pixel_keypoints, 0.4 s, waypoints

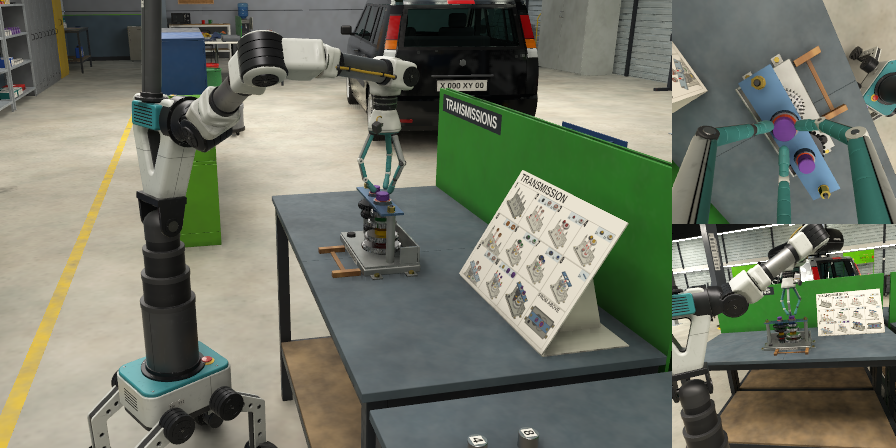R 122 -95 1743, 0 95 32, -67 -23 70, 34, tips 0 -23 200, 21 12 200, -21 12 199. Base. Camera 665, 0 -95 -32

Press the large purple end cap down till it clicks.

R547375500549445505541442495t500511499i488493499m512493499 B500500500
